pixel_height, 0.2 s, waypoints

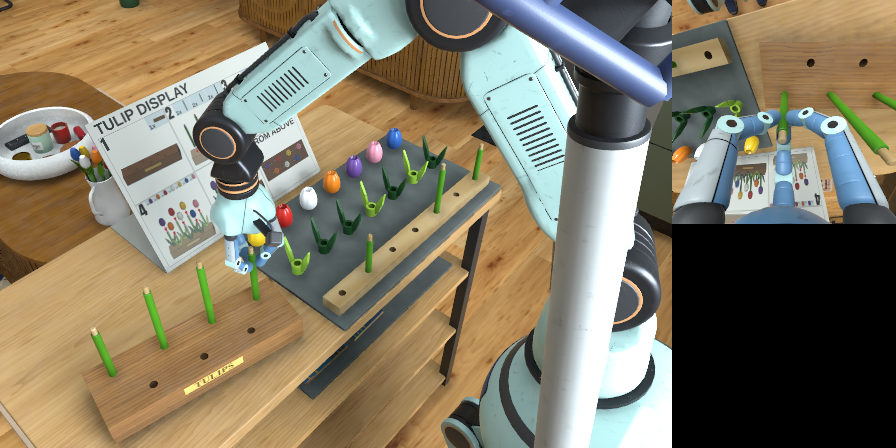R -136 690 660, 2 100 0, -99 2 -11, 6, tips 0 -12 145, 10 5 145, -8 5 145. Base. Camera 833, 0 68 73, 100 0 0

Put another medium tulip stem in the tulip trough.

R249264133500500499494t500510494i488492492m511493493 B500500500
